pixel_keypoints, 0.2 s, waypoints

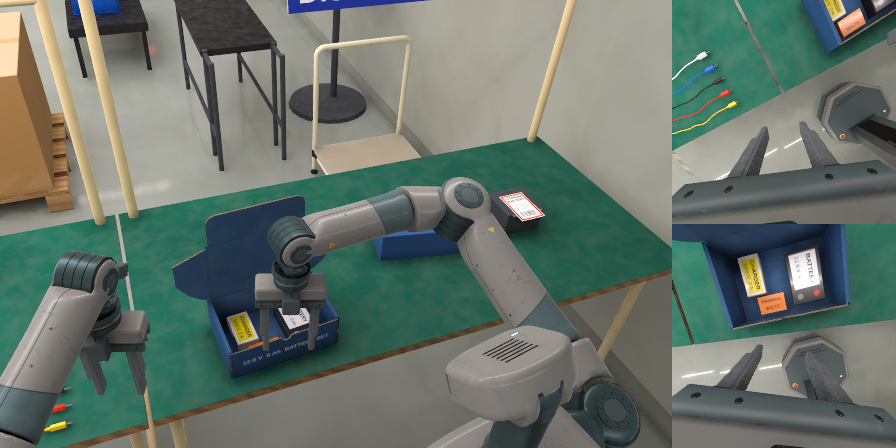R -94 236 1177, -7 80 60, 99 0 11, 78. L -369 277 1012, -4 77 63, 100 0 5, 57. Base. Camera 1077, 4 -77 -64

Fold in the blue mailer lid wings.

R486580534459642533502651523 L270622503304698497266687510 B500500500
